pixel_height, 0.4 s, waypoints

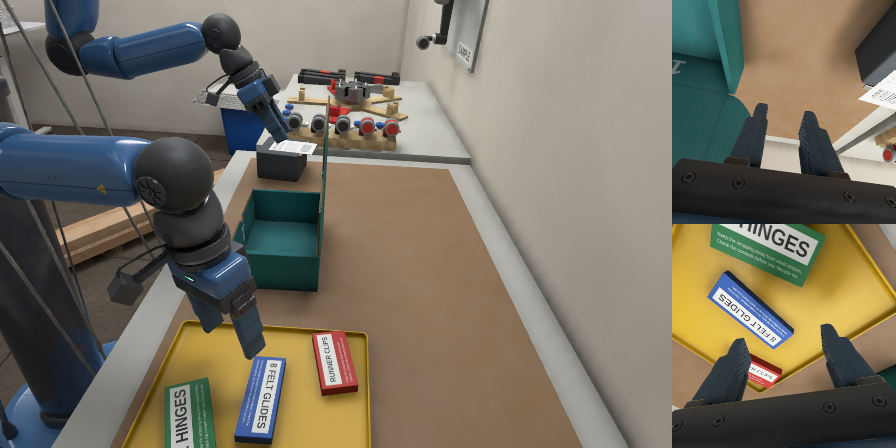R -112 411 385, 18 98 0, -78 14 61, 73. L -103 327 891, 51 86 -1, 3 0 100, 34. Base. Camera 512, 3 53 85, 100 -5 0

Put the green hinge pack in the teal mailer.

R197363103491418514500 L280132185 B500500500
